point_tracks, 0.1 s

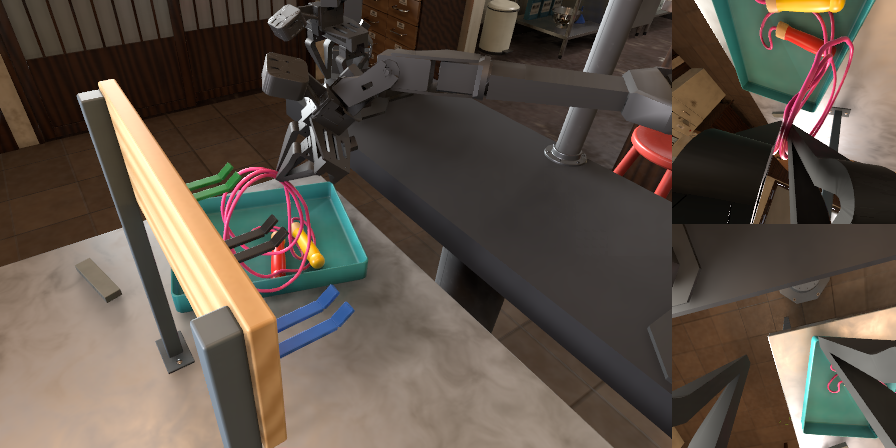R 1 -264 853, 4 74 67, 56 54 -63, 66. L -74 -70 634, -68 52 52, 12 78 -62, 7. Camera 1373, 2 -77 -64
0: (332.6, 9.5, 0.773)
1: (322.8, 70.7, 0.880)
2: (349.2, 86.7, 0.826)
10: (340.7, 114.6, 0.572)
11: (280.7, 178.4, 0.626)
12: (279.8, 164.2, 0.643)

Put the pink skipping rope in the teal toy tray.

0: (332.7, 9.6, 0.773)
1: (322.9, 70.7, 0.880)
2: (349.2, 86.8, 0.826)
10: (331.3, 115.5, 0.581)
11: (270.2, 172.0, 0.639)
12: (272.0, 161.1, 0.654)
